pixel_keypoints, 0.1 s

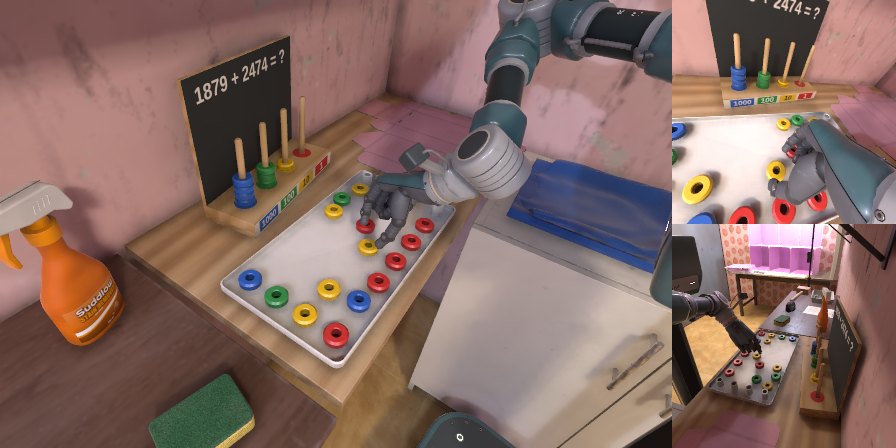R 62 9 615, -40 78 48, -37 -62 69, 28, tips 15 17 124, 15 76 125, 6 43 74, -10 40 66, -22 39 59. Camera 457, 6 -76 -65

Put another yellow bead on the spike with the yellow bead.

R570423510542526507529496512t499500500i500499500m500500499r500500499l500500500
